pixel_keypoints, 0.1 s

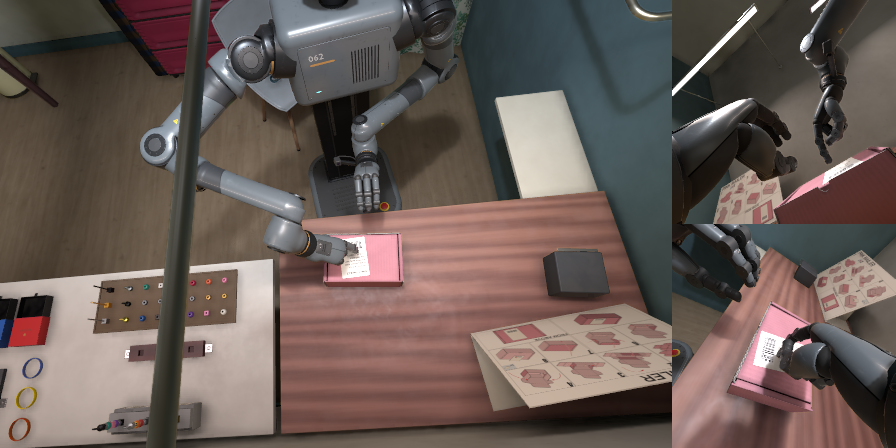R -5 76 992, 6 25 97, 98 16 -10, 0, tips 35 78 95, 29 106 122, 6 40 65, -13 38 59. L 78 -47 987, 7 100 -3, 7 3 100, 26, tips 17 -25 123, 25 -68 125, 6 -68 125, -14 -68 121. Base. Camera 1858, -10 -34 -94

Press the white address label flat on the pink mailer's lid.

R495512519494526517501527517t500500500i500504499m500500500r500500500 L524408500527474504527471496t500500500i500500499m500500500r500500500 B500500500
